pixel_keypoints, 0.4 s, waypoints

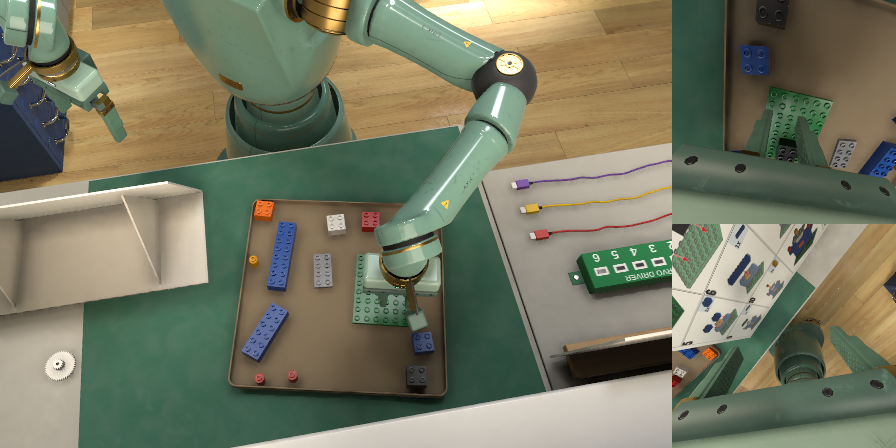R -396 -170 973, 3 48 88, -86 -44 27, 110. L 98 123 979, 1 49 87, -100 -5 4, 29. Base. Camera 978, -2 -48 -88

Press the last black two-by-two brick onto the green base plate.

R224263500 L588674439562711444595713445 B500500500
